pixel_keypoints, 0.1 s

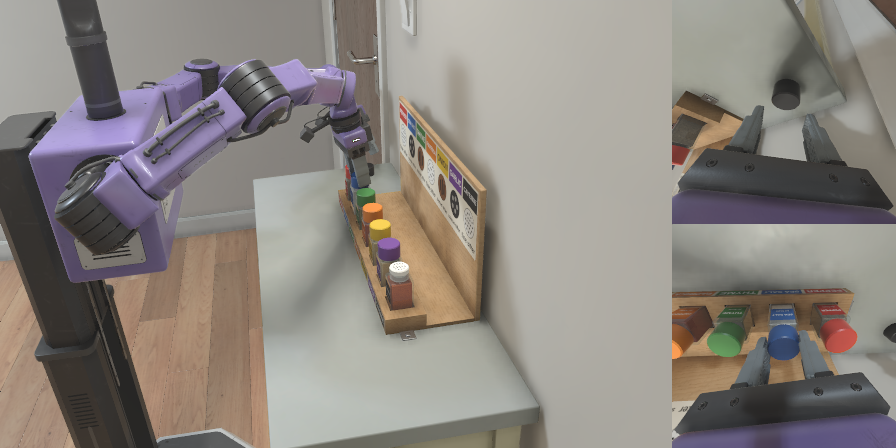R 53 -106 1341, 25 82 51, -31 -44 84, 40. L 79 -188 1607, 45 89 10, 66 -40 64, 54. Base. Camera 660, -7 -88 -47

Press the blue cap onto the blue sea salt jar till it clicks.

R510355500526434503519421497 L509338502 B500500500
